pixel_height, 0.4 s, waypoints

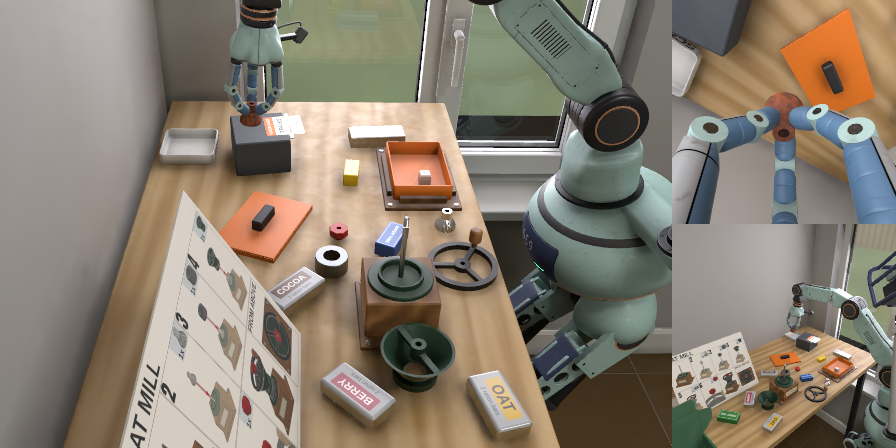R -130 590 1146, -10 99 -2, 15 0 -99, 11, tips 0 -13 146, 11 7 146, -13 9 146. Base. Camera 792, 2 59 81, 100 -3 0

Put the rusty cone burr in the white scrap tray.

R208090169497536520489t500512493i485494492m517490490 B500500500
